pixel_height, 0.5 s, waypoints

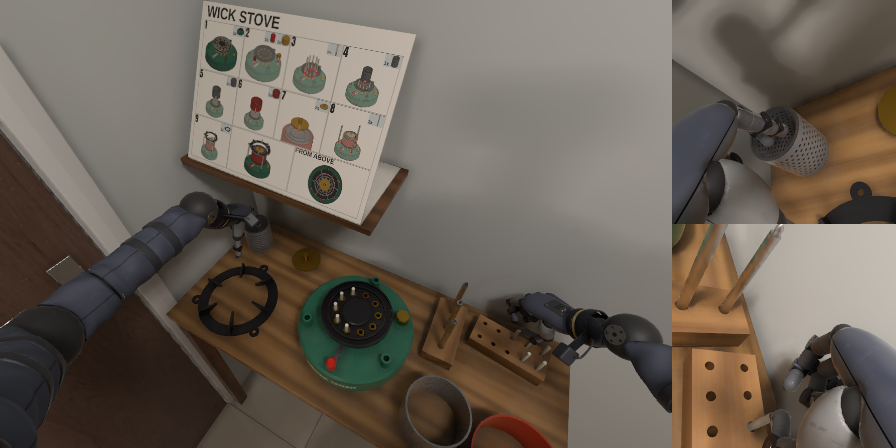R 411 680 335, -4 100 9, -37 -10 92, 8, tips 17 30 107, 18 64 108, 7 43 74, -9 40 66, -21 39 59. L -237 638 565, 0 100 0, -22 0 -98, 94, tips 15 8 124, 24 -102 126, 6 -102 126, -10 -40 66, -22 -39 60. Base. Camera 770, 0 72 69, 100 0 0

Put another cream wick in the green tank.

R519328078500501499499t500500500i500500500m500500500r500500500l500500500 L246237131500500500499t500500500i500500500m500499500r500500500l500500500 B500500499
